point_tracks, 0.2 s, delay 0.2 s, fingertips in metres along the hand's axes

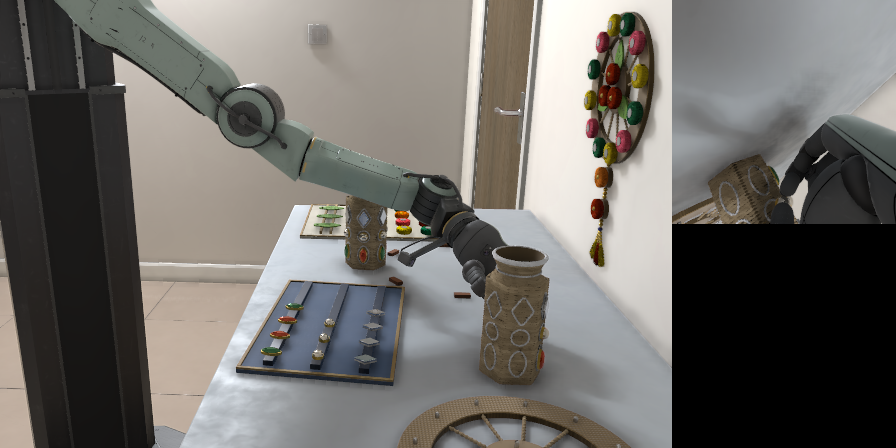R 238 118 876, -9 33 -94, 83 55 12, 2, tips 23 40 129, 25 69 131, 8 54 76, -14 51 68. Camera 431, 1 -96 -29
0: (492.5, 272.7, 0.989)
1: (499.0, 303.3, 0.875)
2: (511.7, 311.9, 0.878)
3 thumb: (0.023, 0.040, 0.129)
4 index: (0.025, 0.069, 0.131)
5 middle: (0.008, 0.054, 0.076)
6 ring: (-0.014, 0.051, 0.068)

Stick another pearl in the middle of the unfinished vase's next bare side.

0: (494.1, 276.8, 0.973)
1: (502.1, 309.0, 0.859)
2: (513.9, 316.9, 0.862)
3 thumb: (0.023, 0.046, 0.126)
4 index: (0.025, 0.064, 0.128)
6 ring: (-0.014, 0.052, 0.068)
